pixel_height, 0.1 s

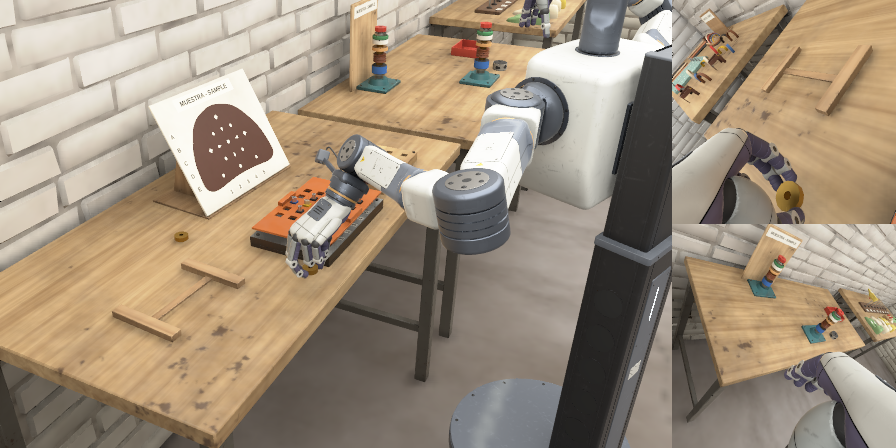R 513 398 1739, 0 100 0, -24 0 97, 96, tips 15 -12 123, 21 106 124, 4 106 125, -13 107 122, -28 104 102. L -45 674 1038, 0 100 0, 82 0 58, 23, tips 15 -27 124, 24 -65 125, 6 -65 125, -10 -41 61, -21 -40 55. Base. Camera 726, 0 49 87, 100 0 0

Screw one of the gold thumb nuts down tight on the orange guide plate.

R534027328 L305233102500493500485t501487496i499506499m500504499r500499497l500500498 B500500500
